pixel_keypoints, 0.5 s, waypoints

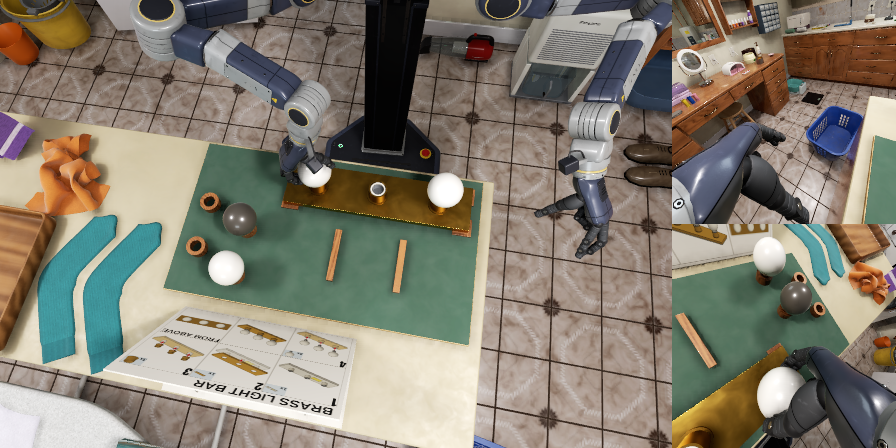R -51 -123 1005, 47 22 86, -86 32 39, 73, tips 16 4 125, 24 91 125, 6 93 125, -10 43 56, -22 42 51. L 471 17 898, -28 56 78, -65 -71 28, 96, tips 15 11 124, 24 -102 126, 6 -104 125, -10 -40 66, -21 -39 60. Base. Camera 1895, -6 -33 -94

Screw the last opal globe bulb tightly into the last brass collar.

R447386503491412502463425500t507525499i498489500m499488499r500500500l500500500 L767458500t500500500i500499499m500500500r500500500l501500499 B500500500
